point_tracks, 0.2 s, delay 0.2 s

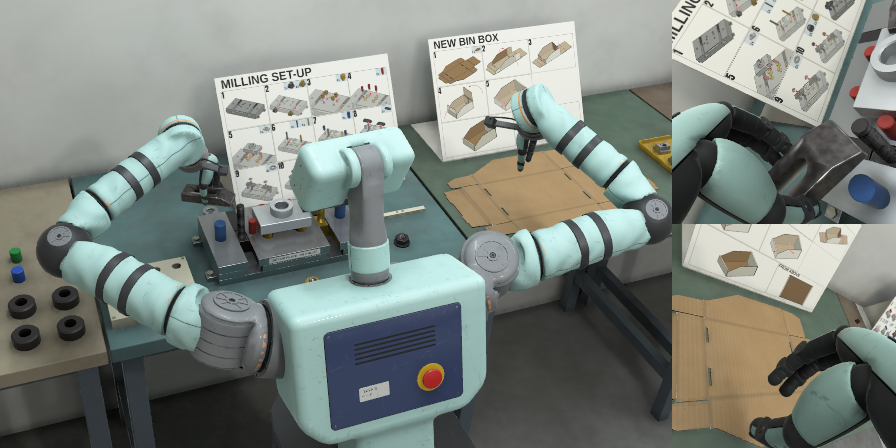R 388 -131 1755, -4 80 60, 40 -54 74, 28, tips 13 19 105, 20 59 105, 6 60 105. L -256 -63 1702, -4 80 59, -18 58 -80, 32, tips 13 -16 104, 20 -61 105, 5 -61 105. Base. Camera 1135, 4 -80 -60
0: (532.8, 108.8, 1.683)
1: (519.6, 165.4, 1.737)
2: (525.1, 154.3, 1.773)
3: (0.013, 0.019, 0.105)
4: (0.020, 0.059, 0.105)
5: (0.006, 0.060, 0.105)
10: (204.8, 140.4, 1.631)
11: (203.9, 199.2, 1.681)
12: (211.6, 184.8, 1.723)
13: (0.013, -0.016, 0.104)
14: (0.020, -0.061, 0.105)
15: (0.005, -0.061, 0.105)
base: (0.000, 0.000, 0.000)

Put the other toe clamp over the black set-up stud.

0: (533.2, 109.0, 1.683)
1: (519.8, 165.5, 1.738)
2: (525.4, 154.4, 1.773)
10: (229.3, 133.0, 1.620)
11: (233.1, 190.1, 1.678)
12: (230.0, 179.8, 1.706)
13: (0.013, -0.038, 0.098)
14: (0.019, -0.050, 0.103)
15: (0.005, -0.050, 0.102)
